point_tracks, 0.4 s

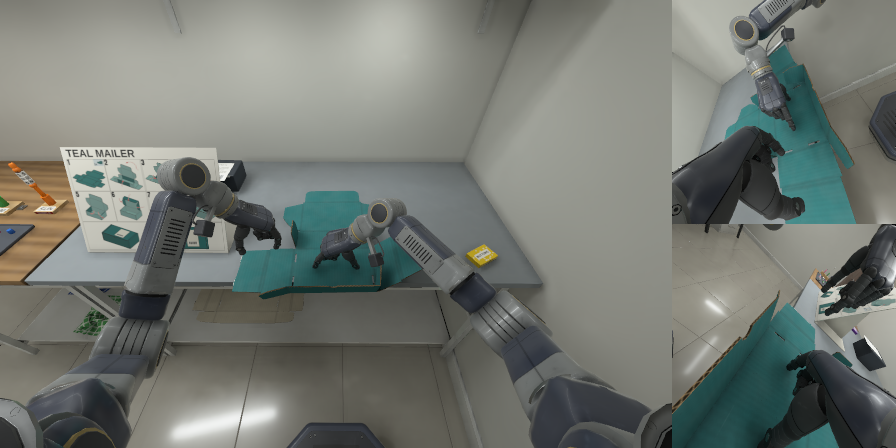R -2 118 708, -1 65 76, -100 -2 1, 72, tips 15 -13 123, 15 105 124, 6 44 74, -10 40 66, -21 39 59. L -187 58 620, -13 71 69, -94 13 -30, 44, tips 15 -6 125, 15 -85 126, 6 -44 74, -10 -41 66, -21 -39 60. Base. Camera 1396, 0 -71 -71
0: (334.8, 239.2, 0.617)
1: (350.8, 265.1, 0.708)
2: (318.1, 264.3, 0.709)
3: (0.015, -0.013, 0.123)
4: (0.015, 0.105, 0.124)
5: (0.006, 0.044, 0.074)
6: (-0.010, 0.040, 0.066)
7: (-0.021, 0.039, 0.059)
10: (254.4, 210.2, 0.537)
11: (245.5, 248.6, 0.610)
12: (272.3, 244.5, 0.629)
13: (0.015, -0.006, 0.125)
14: (0.015, -0.085, 0.126)
15: (0.006, -0.044, 0.074)
16: (-0.010, -0.041, 0.066)
17: (-0.021, -0.039, 0.060)
base: (0.000, 0.000, 0.000)

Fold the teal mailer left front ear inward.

0: (335.1, 243.1, 0.628)
1: (348.7, 268.4, 0.718)
2: (321.7, 267.9, 0.719)
3: (0.017, 0.002, 0.127)
4: (0.016, 0.091, 0.127)
7: (-0.021, 0.039, 0.060)
10: (242.2, 242.4, 0.487)
11: (233.5, 281.5, 0.557)
12: (262.3, 275.5, 0.578)
13: (0.015, -0.008, 0.125)
14: (0.015, -0.086, 0.125)
16: (-0.010, -0.040, 0.066)
